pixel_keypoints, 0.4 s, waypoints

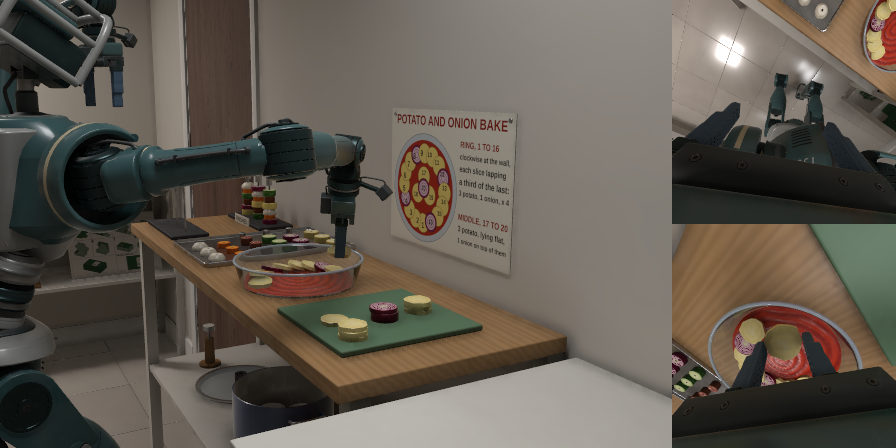R 8 47 1487, -6 92 39, 0 39 -92, 47. L -503 -266 1543, 0 98 19, 71 13 -69, 110. Base. Camera 420, 0 -98 -19

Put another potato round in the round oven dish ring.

R507448523504516521504535527 L265231500 B500500500
